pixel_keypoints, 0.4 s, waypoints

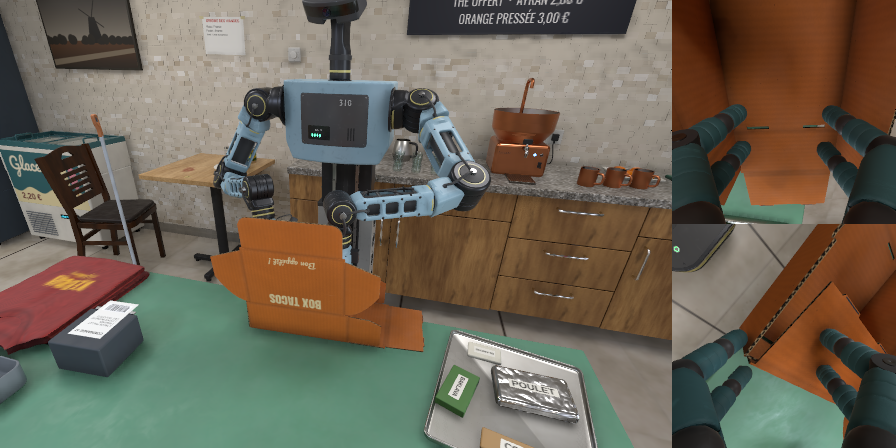R -167 119 929, 18 98 9, 49 -1 -87, 59, tips 18 -38 131, 19 38 130, -19 38 131, -19 -38 131. L 2 166 845, -3 91 42, 23 -41 88, 62, tips 18 40 131, 19 -39 131, -19 -39 131, -19 39 131. Base. Camera 1364, 2 -91 -41

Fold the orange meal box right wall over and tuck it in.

R429499500434562497443566504t500500500i500497501m500500500r500501501 L492570544496614542487647538t500500500i500500500m500500500r500500500 B500500500
